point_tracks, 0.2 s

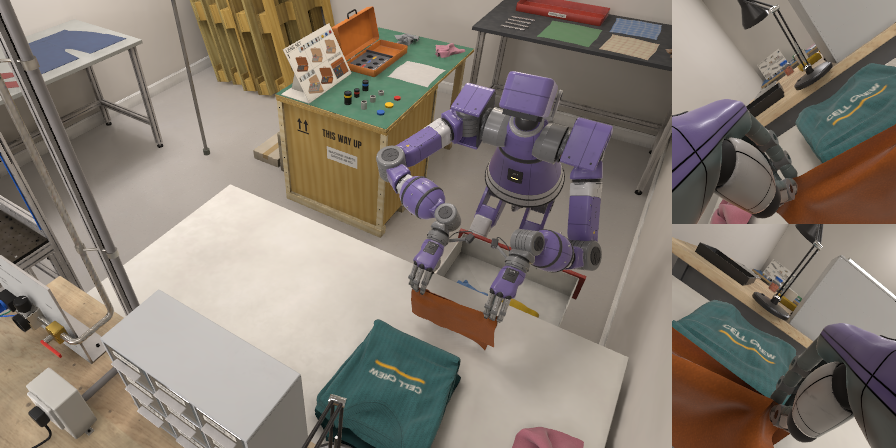R 251 186 1478, -21 91 36, -50 22 -84, 0, tips 16 42 123, 21 57 126, 4 57 125, -12 52 122. L 421 244 1385, -21 91 36, 50 -21 84, 0, tips 16 -44 121, 21 -57 125, 4 -55 123, -13 -54 122. Base. Camera 2067, -2 -75 -67
0: (432.7, 250.2, 1.435)
1: (422.7, 285.9, 1.487)
2: (420.2, 288.1, 1.470)
3: (0.016, 0.042, 0.123)
4: (0.021, 0.057, 0.126)
5: (0.004, 0.057, 0.125)
6: (-0.012, 0.052, 0.122)
10: (503.7, 274.0, 1.343)
11: (490.3, 311.3, 1.394)
12: (488.4, 313.9, 1.377)
13: (0.016, -0.044, 0.121)
14: (0.021, -0.057, 0.125)
15: (0.004, -0.055, 0.123)
16: (-0.013, -0.054, 0.122)
base: (0.000, 0.000, 0.000)

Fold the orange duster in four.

0: (434.8, 249.8, 1.453)
1: (423.1, 286.6, 1.494)
2: (420.9, 288.2, 1.476)
3: (0.016, 0.053, 0.118)
4: (0.020, 0.047, 0.122)
5: (0.004, 0.053, 0.123)
10: (505.0, 273.1, 1.359)
11: (490.5, 311.8, 1.399)
12: (489.0, 313.7, 1.382)
13: (0.017, -0.052, 0.119)
14: (0.020, -0.050, 0.123)
